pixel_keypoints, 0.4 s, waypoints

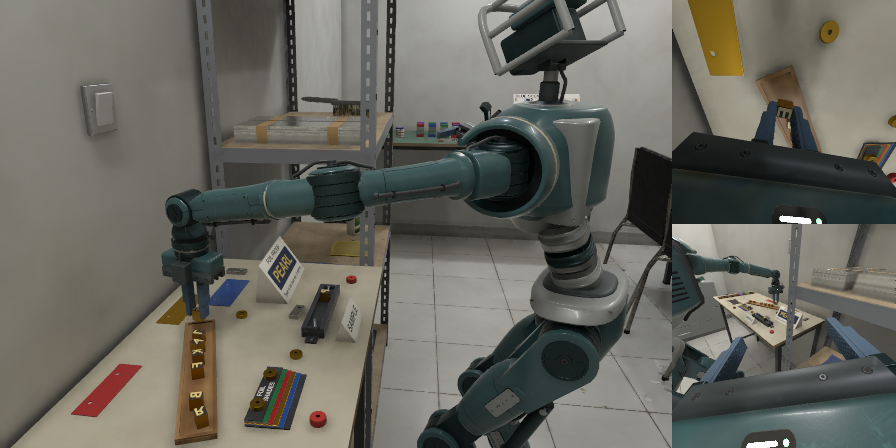R 351 -238 1509, -77 27 -58, -63 -47 62, 110. L -272 168 1017, 0 95 32, 93 12 -35, 20. Base. Camera 534, -1 -95 -31

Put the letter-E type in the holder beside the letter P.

R643366500 L396512520406598521393594517 B500500500
